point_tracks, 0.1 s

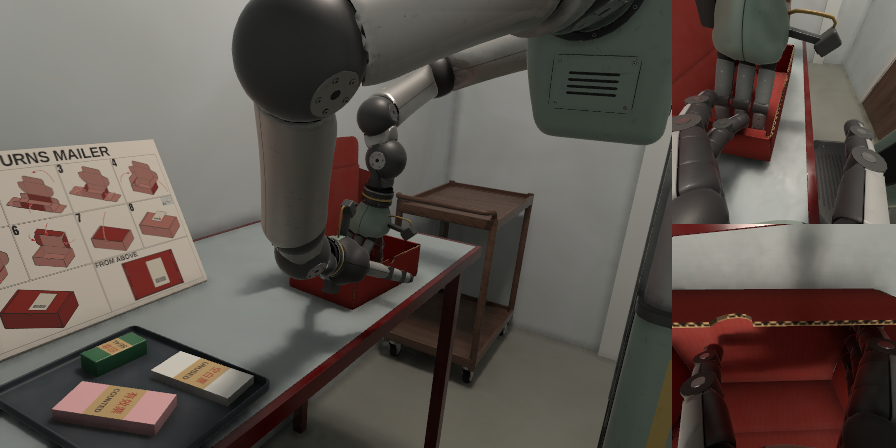R 48 95 1023, -19 93 33, -54 18 -82, 126, tips 0 -76 145, 23 75 146, 0 73 147, -23 72 147. L 53 76 906, 43 16 89, 87 21 -45, 102, tips 0 75 145, 23 -74 147, 0 -45 147, -23 -82 143. Base. Camera 407, 6 -96 -28
0: (371.8, 214.7, 0.984)
1: (376.0, 261.6, 1.083)
2: (339.6, 280.3, 0.963)
3: (0.000, -0.076, 0.145)
4: (0.023, 0.075, 0.146)
5: (0.000, 0.073, 0.147)
6: (-0.023, 0.072, 0.147)
10: (336.4, 258.8, 0.800)
11: (396.7, 274.3, 0.879)
12: (335.1, 257.5, 0.934)
13: (0.000, 0.075, 0.145)
14: (0.023, -0.074, 0.147)
15: (0.000, -0.045, 0.147)
16: (-0.023, -0.082, 0.143)
base: (0.000, 0.000, 0.000)

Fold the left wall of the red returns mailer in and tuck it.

0: (372.0, 214.9, 0.981)
1: (375.4, 262.5, 1.079)
2: (339.7, 280.5, 0.957)
4: (0.023, 0.080, 0.144)
5: (0.000, 0.085, 0.142)
6: (-0.023, 0.089, 0.140)
10: (336.1, 263.1, 0.808)
11: (398.0, 278.1, 0.883)
12: (337.8, 261.1, 0.943)
14: (0.023, -0.075, 0.147)
16: (-0.023, -0.072, 0.148)
